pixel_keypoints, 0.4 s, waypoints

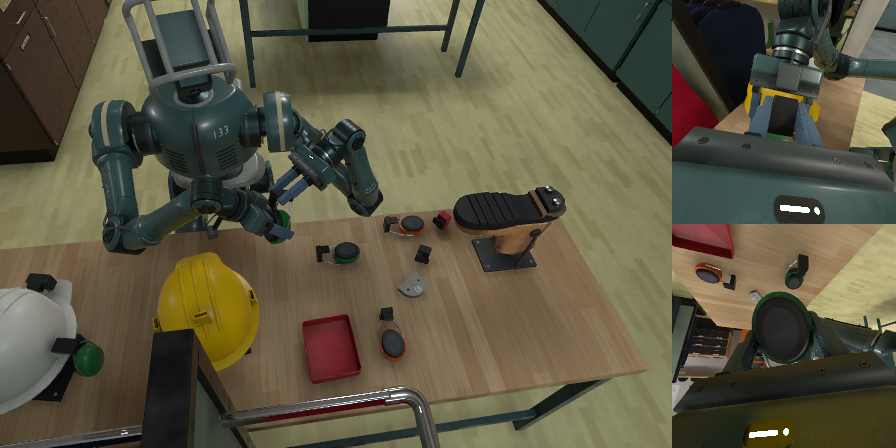R -133 1 993, 58 28 77, -57 -54 62, 74. L -126 -65 943, -75 65 -13, -57 -53 62, 32. Base. Camera 1087, 4 -61 -79

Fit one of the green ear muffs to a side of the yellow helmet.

R404476500455519494431480506 L483404500440452489445459510 B500500500
